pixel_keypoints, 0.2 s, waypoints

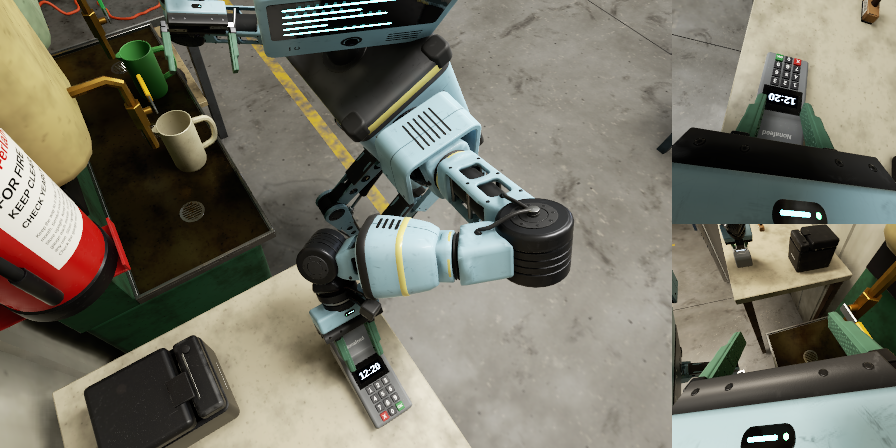R -261 -312 833, 14 99 4, -92 15 -36, 110. L 49 233 748, 33 88 35, -87 43 -25, 46. Camera 838, -1 -51 -86

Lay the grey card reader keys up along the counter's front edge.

R359173500 L504612500501717493551672507
